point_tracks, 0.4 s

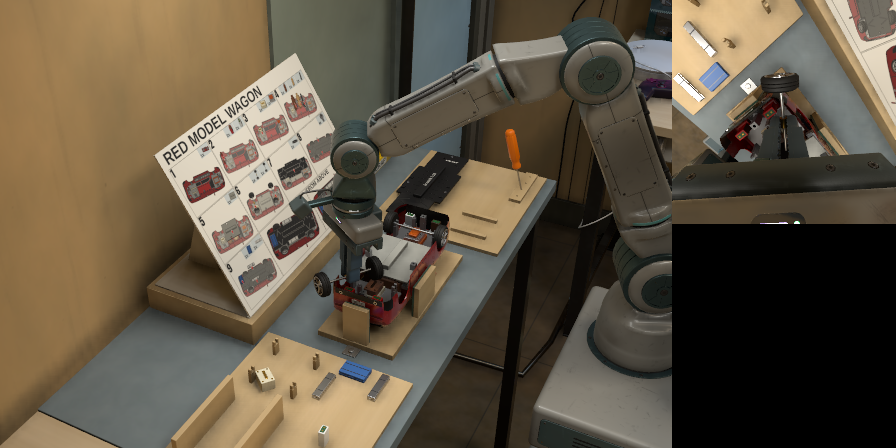R 23 76 1428, -2 83 56, -47 -50 73, 7. Camera 983, -2 -82 -57
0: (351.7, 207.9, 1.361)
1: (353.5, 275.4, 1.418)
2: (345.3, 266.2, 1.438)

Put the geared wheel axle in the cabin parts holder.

0: (351.0, 192.6, 1.344)
1: (351.7, 260.3, 1.404)
2: (345.8, 253.6, 1.419)
